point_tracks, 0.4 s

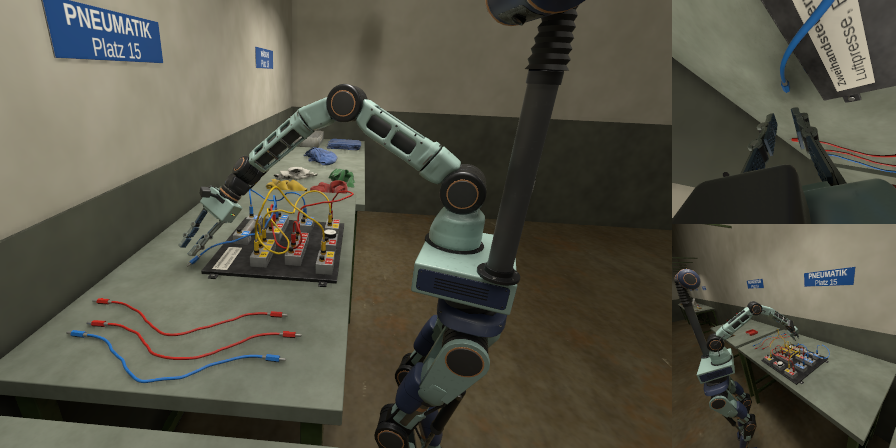R -430 63 1094, -62 78 5, 76 61 -22, 28. Base. Camera 1445, 4 -92 -38
0: (214.1, 212.5, 1.089)
1: (184.1, 239.3, 1.100)
2: (195.1, 249.5, 1.089)
base: (0.000, 0.000, 0.000)

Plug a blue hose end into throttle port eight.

0: (225.0, 213.2, 1.109)
1: (195.4, 239.5, 1.120)
2: (206.3, 249.5, 1.109)
